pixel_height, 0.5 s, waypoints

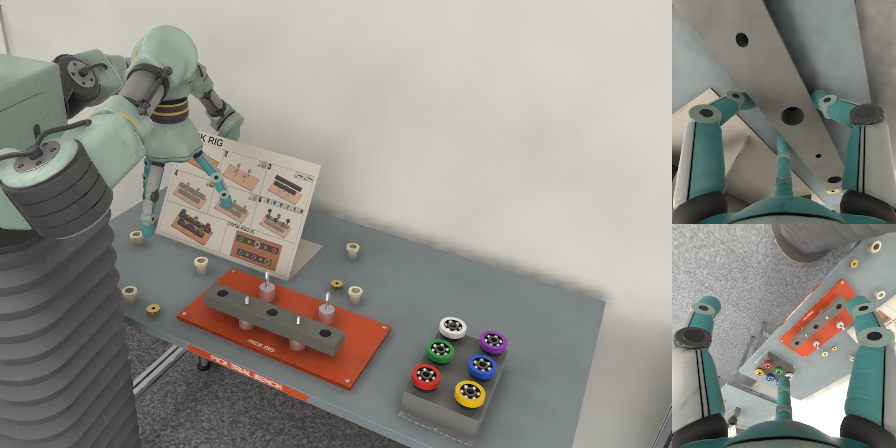R -226 525 905, 0 100 0, 29 0 96, 142, tips 0 -82 147, 71 41 147, -71 41 147. L -259 947 1696, 0 100 0, 45 0 89, 66, tips 0 42 147, 35 -21 147, -36 -21 147. Base. Camera 971, 3 52 86, 100 -6 0

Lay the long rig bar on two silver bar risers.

R173203446 L228195023499501501473t500479494i481513494m519513494 B501501500
